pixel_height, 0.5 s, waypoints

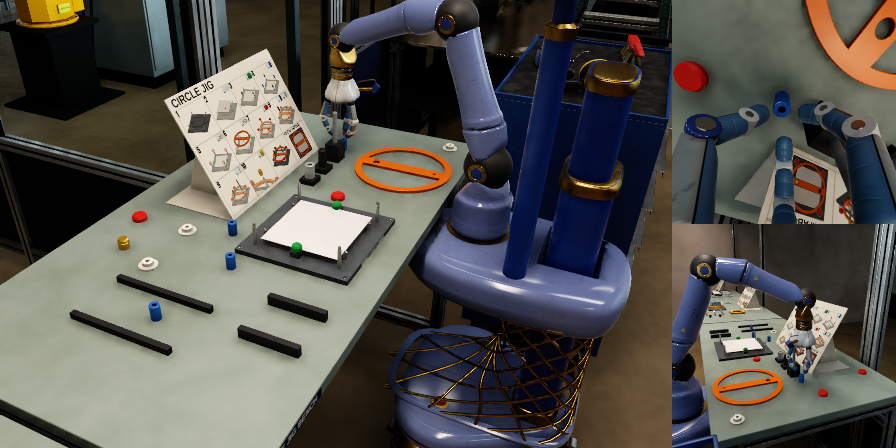R 20 687 1585, 0 100 0, -40 0 -92, 32, tips 0 -24 146, 21 12 147, -21 12 147. Base. Camera 747, 0 53 85, 100 0 0

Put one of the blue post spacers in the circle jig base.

R343139028500500500499t500500500i500500500m500499500 B500500500
